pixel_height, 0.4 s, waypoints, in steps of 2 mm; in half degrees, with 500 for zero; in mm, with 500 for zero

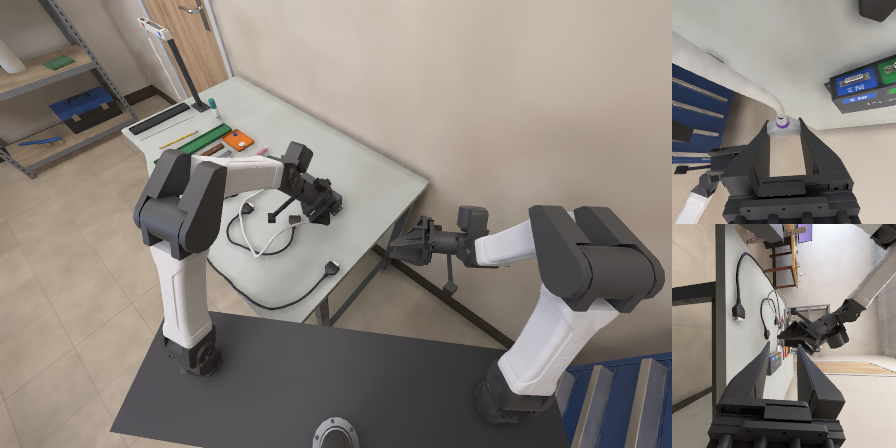R 146 579 311, -96 17 21, -11 -96 25, 37. L -34 635 450, 67 74 8, -25 12 96, 39. Camera 1494, 0 83 56, 100 0 0

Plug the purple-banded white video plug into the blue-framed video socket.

R394249458500500500500 L306212406506447512490
